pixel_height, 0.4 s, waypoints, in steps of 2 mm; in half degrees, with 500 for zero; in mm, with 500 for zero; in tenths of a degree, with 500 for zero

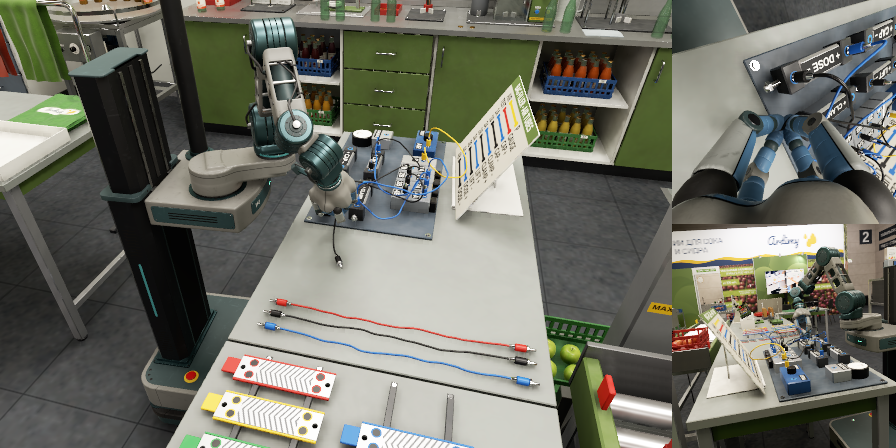R 2 672 992, 14 85 51, 97 -23 12, 0, tips 0 -10 158, 10 0 160, 0 9 160, -11 0 160. Base. Camera 1584, 0 59 81, 100 1 0

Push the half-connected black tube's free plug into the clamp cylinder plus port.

R338208456500500500542t500478499i526500497m500523498r476500498
